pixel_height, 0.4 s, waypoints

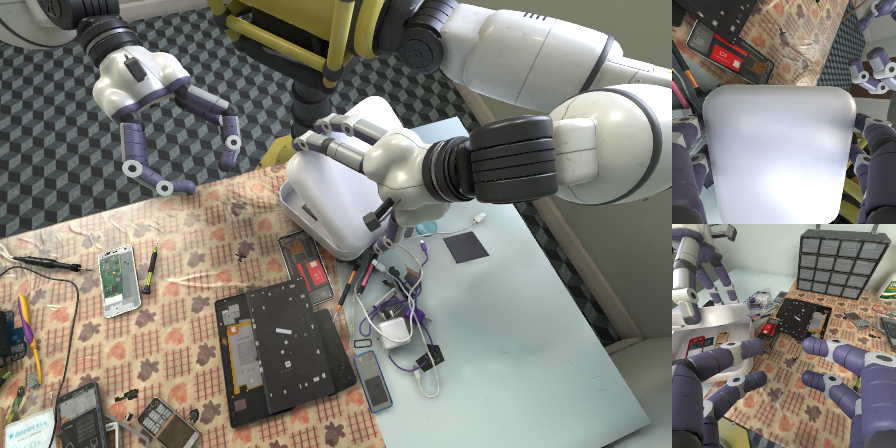R -215 545 337, 53 57 -62, -76 0 -65, 56, tips 29 -41 218, 29 40 219, -29 41 219, -29 -41 218. L 41 579 344, -49 79 36, -57 -61 55, 202, tips 29 122 230, 29 -129 226, -29 -130 226, -29 123 229. Camera 720, 3 91 42, 100 -3 0

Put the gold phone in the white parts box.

R209178175500500500501t500500499i500500500m500500500r500500500 L339187118480499479500t500474508i500537512m500533511r500464510
